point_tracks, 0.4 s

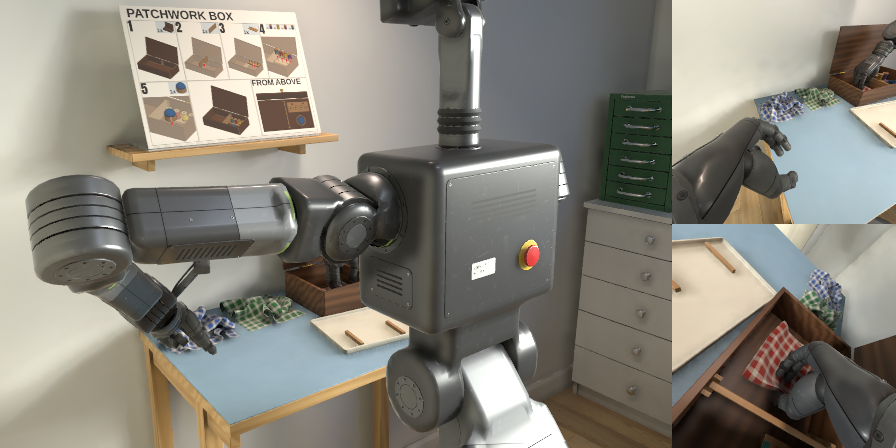R 27 168 1606, 15 92 35, -79 32 -52, 19, tips 15 30 124, 24 65 125, 6 65 125, -10 41 63, -21 39 58. L -240 219 1103, 48 70 53, 53 25 -81, 30, tips 15 -24 124, 24 -70 125, 6 -70 125, -10 -40 66, -21 -39 60. Base. Camera 604, -2 -97 -26
0: (338.7, 244.8, 1.564)
1: (350.9, 282.8, 1.616)
2: (339.4, 288.3, 1.596)
3: (0.015, 0.030, 0.124)
4: (0.024, 0.065, 0.125)
5: (0.006, 0.065, 0.125)
6: (-0.010, 0.041, 0.063)
7: (-0.021, 0.039, 0.058)
10: (163.6, 301.0, 1.039)
11: (209.7, 347.6, 1.082)
12: (200.1, 336.2, 1.123)
13: (0.015, -0.024, 0.124)
14: (0.024, -0.070, 0.125)
15: (0.006, -0.070, 0.125)
16: (-0.010, -0.040, 0.066)
17: (-0.021, -0.039, 0.060)
base: (0.000, 0.000, 0.000)

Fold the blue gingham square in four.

0: (338.0, 244.7, 1.563)
1: (351.3, 282.2, 1.617)
2: (337.7, 288.7, 1.593)
3: (0.015, 0.026, 0.125)
4: (0.024, 0.068, 0.126)
5: (0.006, 0.068, 0.125)
6: (-0.010, 0.041, 0.065)
7: (-0.021, 0.039, 0.059)
10: (163.6, 301.0, 1.039)
11: (209.8, 347.6, 1.082)
12: (200.2, 336.2, 1.123)
14: (0.024, -0.069, 0.125)
15: (0.007, -0.070, 0.125)
